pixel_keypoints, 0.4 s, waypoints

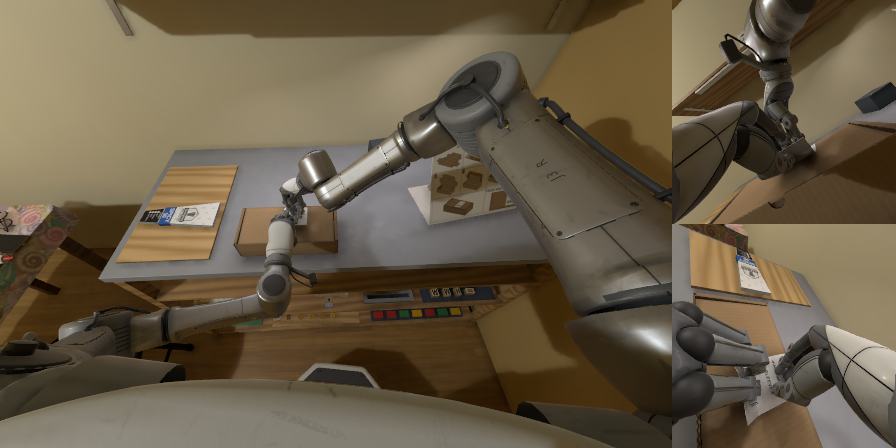R -126 -40 757, 4 66 75, -73 -49 47, 11, tips 16 36 134, 25 63 135, 6 63 134, -11 65 131. L -131 2 710, -1 -22 97, 5 97 23, 0, tips 17 -42 133, 26 -58 136, 6 -60 134, -12 -53 131. Base. Head 5 53. Camera 1492, 0 -60 -80

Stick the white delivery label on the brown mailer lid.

R453438504464487500456478506t500500500i501501501m500503502 L448516499456509503455490496t498514501i500491500m501494501r500486500 B500500500 E501500
